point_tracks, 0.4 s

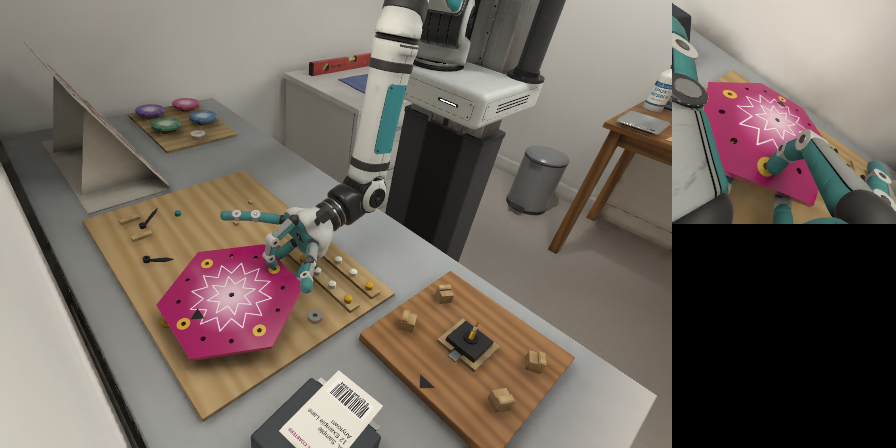R -133 73 695, -75 55 -38, -59 -26 77, 158, tips 0 -125 122, -16 7 115, 69 95 129, -25 30 152, -43 -11 149. Base. Camera 1378, 8 -79 -60
0: (311.2, 226.9, 0.740)
1: (282.8, 285.4, 0.627)
2: (236.7, 249.3, 0.763)
3: (0.000, -0.125, 0.122)
4: (-0.016, 0.007, 0.115)
5: (0.069, 0.095, 0.129)
6: (-0.025, 0.030, 0.152)
7: (-0.043, -0.011, 0.149)
base: (0.000, 0.000, 0.000)

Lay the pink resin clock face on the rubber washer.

0: (325.8, 212.0, 0.718)
1: (298.9, 268.2, 0.602)
2: (247.8, 234.4, 0.737)
4: (-0.018, 0.002, 0.114)
5: (0.069, 0.095, 0.130)
6: (-0.018, 0.026, 0.150)
7: (-0.038, -0.011, 0.148)
